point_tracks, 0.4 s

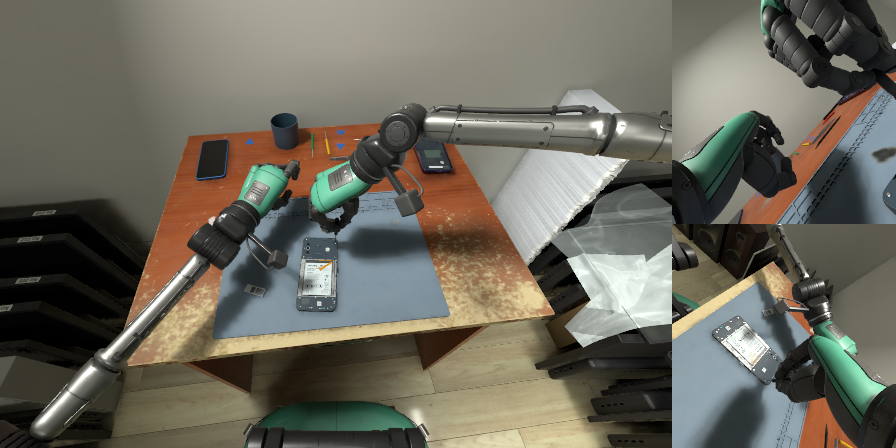R 2 3 520, 6 51 86, -99 16 -2, 0, tips 12 38 124, 21 48 122, 4 54 123, -9 33 67, -19 34 62. L -94 -87 608, 26 -20 94, -38 88 29, 10, tips 17 -29 107, 18 -65 108, 6 -43 74, -10 -40 66, -21 -40 60. Base. Head 0 44. Camera 1258, 0 -60 -80
0: (331.0, 183.8, 0.417)
1: (341.1, 223.7, 0.520)
2: (330.5, 225.4, 0.520)
3: (0.012, 0.038, 0.124)
4: (0.021, 0.048, 0.122)
5: (0.004, 0.054, 0.123)
6: (-0.009, 0.033, 0.067)
7: (-0.019, 0.034, 0.062)
10: (264.2, 187.7, 0.495)
11: (289.5, 189.6, 0.612)
12: (294.2, 176.8, 0.603)
13: (0.017, -0.029, 0.107)
14: (0.018, -0.065, 0.108)
15: (0.006, -0.043, 0.074)
16: (-0.010, -0.040, 0.066)
17: (-0.021, -0.040, 0.060)
base: (0.000, 0.000, 0.000)
head: (0.003, 0.766)

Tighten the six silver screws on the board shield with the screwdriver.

0: (330.8, 184.3, 0.419)
1: (341.5, 224.4, 0.521)
2: (330.6, 225.6, 0.521)
3: (0.011, 0.046, 0.122)
4: (0.020, 0.047, 0.122)
5: (0.005, 0.049, 0.120)
7: (-0.018, 0.034, 0.063)
10: (264.3, 187.6, 0.495)
11: (289.5, 189.5, 0.613)
12: (294.3, 176.8, 0.604)
13: (0.017, -0.028, 0.107)
16: (-0.010, -0.040, 0.065)
head: (0.004, 0.766)
